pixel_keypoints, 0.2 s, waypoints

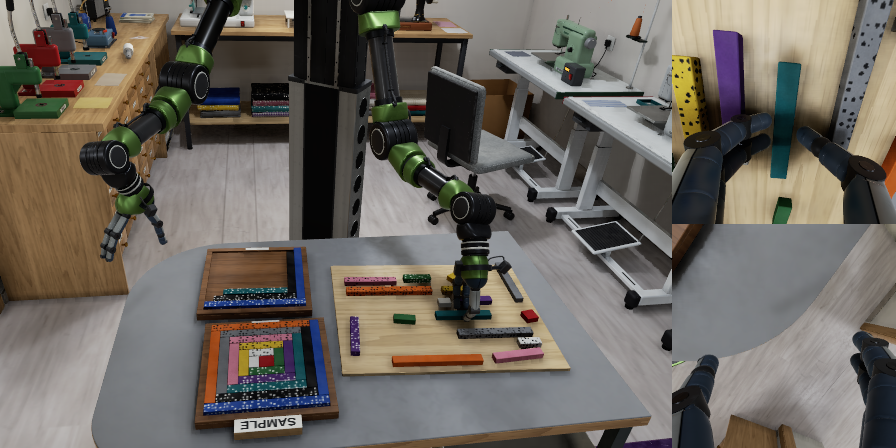R -476 53 1277, -11 93 34, -61 21 -76, 126, tips 0 -75 146, 12 74 147, -12 74 147. L 294 195 1229, -4 85 52, 7 52 -85, 24, tips 0 21 145, 12 -20 147, -12 -20 147. Base. Camera 828, 4 -85 -52

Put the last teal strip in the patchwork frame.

R300460500 L635566504629638503624619503t500500500i500500500m500500500 B500500500
